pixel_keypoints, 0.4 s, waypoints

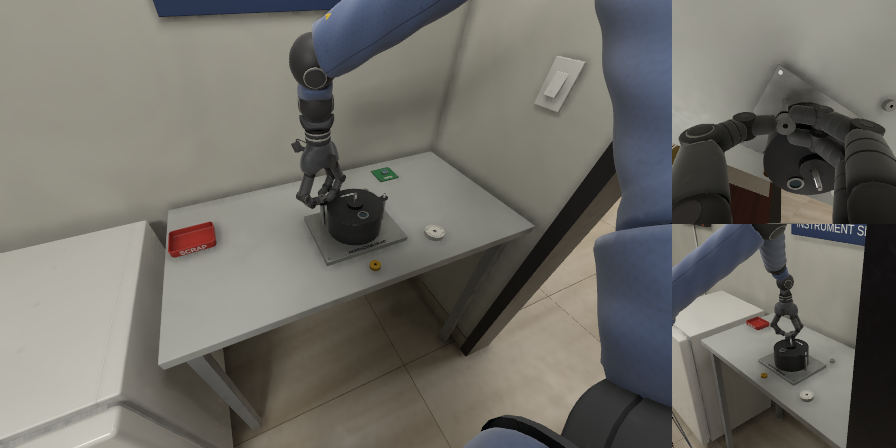R -40 -66 757, 1 73 68, 64 -53 56, 12, tips 0 -20 158, 15 15 160, -15 15 159. Base. Head -13 43. Camera 569, 0 -73 -68

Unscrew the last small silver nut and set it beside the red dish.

R483405498484465501487458496t500508496i500494497m500495498
